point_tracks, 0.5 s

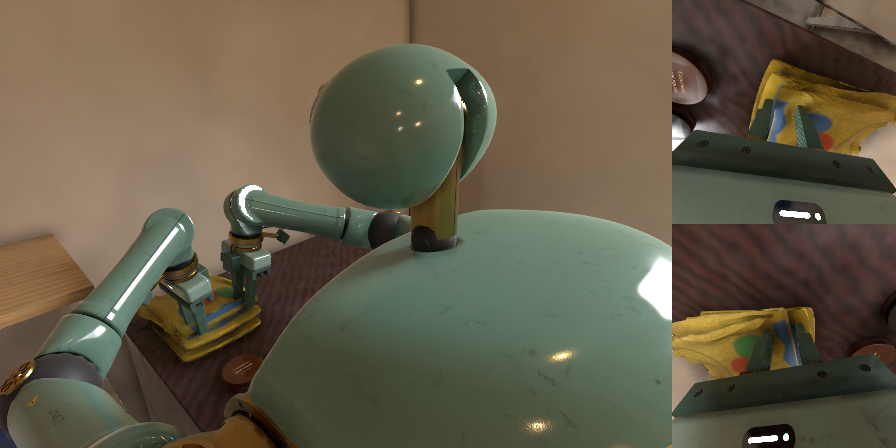R -199 159 830, -12 93 34, 75 31 -59, 32. L -275 193 752, 4 86 51, -77 -30 56, 32. Base. Camera 487, -6 -94 -35
0: (244.9, 246.0, 0.789)
1: (235.6, 291.7, 0.845)
2: (250.2, 301.8, 0.814)
10: (179.7, 272.9, 0.690)
11: (187.3, 315.7, 0.766)
12: (202.3, 327.4, 0.737)
base: (0.000, 0.000, 0.000)

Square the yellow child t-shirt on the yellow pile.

0: (244.2, 246.7, 0.791)
1: (235.4, 292.5, 0.846)
2: (249.1, 302.0, 0.818)
10: (179.7, 273.4, 0.693)
11: (187.6, 316.3, 0.768)
12: (201.7, 327.4, 0.740)
